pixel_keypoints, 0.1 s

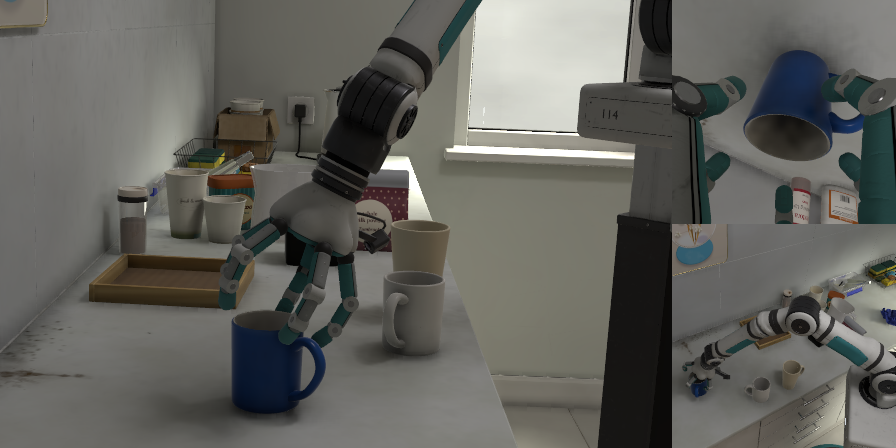R -71 96 1153, -46 89 6, -19 -3 -98, 107, tips 0 -61 147, 58 -18 147, 36 50 147, -36 50 147, -58 -18 147. Camera 429, 4 -98 -20

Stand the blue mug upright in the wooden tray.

R484511504446649502419660506t500500500i500500500m500500501r501500501l500500500
